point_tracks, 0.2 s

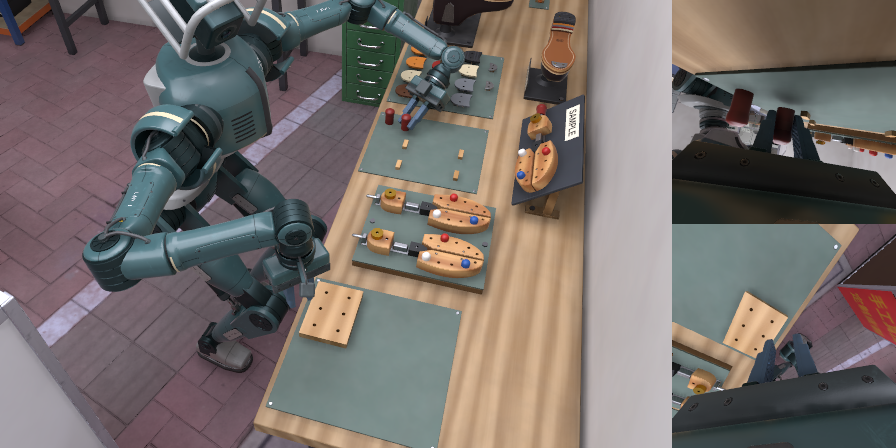R -69 137 1129, 1 67 74, -88 36 -32, 26. L 195 -279 1639, -59 81 5, 69 53 -49, 23. Base. Camera 1058, -1 -67 -74
0: (295.1, 255.6, 1.040)
1: (309.3, 291.0, 1.136)
2: (287.7, 300.5, 1.121)
10: (432.0, 85.4, 1.633)
11: (411.9, 124.8, 1.629)
12: (400.1, 117.6, 1.650)
base: (0.000, 0.000, 0.000)

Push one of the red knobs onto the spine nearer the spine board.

0: (294.9, 255.6, 1.040)
1: (309.2, 291.0, 1.136)
2: (287.6, 300.5, 1.121)
10: (431.3, 74.8, 1.581)
11: (409.0, 115.6, 1.594)
12: (400.1, 109.6, 1.612)
